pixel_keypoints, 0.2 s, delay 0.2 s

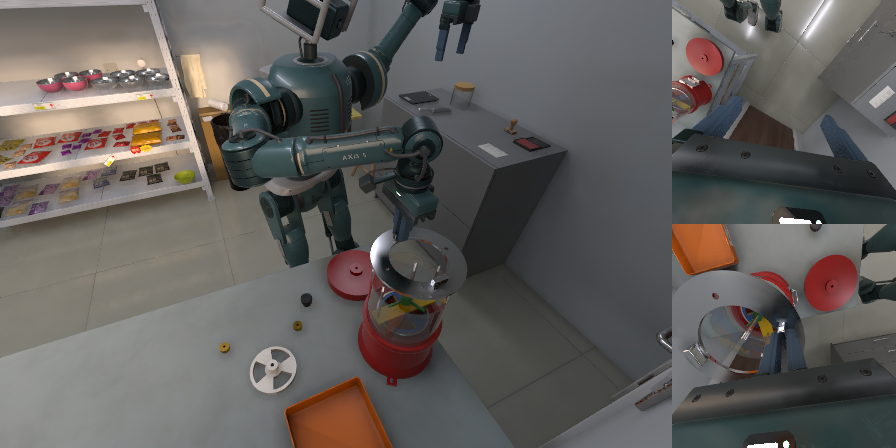R 135 18 643, -2 75 66, -40 -61 68, 9. L 322 -483 870, -2 75 66, 70 -47 54, 110. Base. Camera 775, 1 -75 -66

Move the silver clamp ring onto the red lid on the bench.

R573382446565469457560461448 L625165500 B500500500
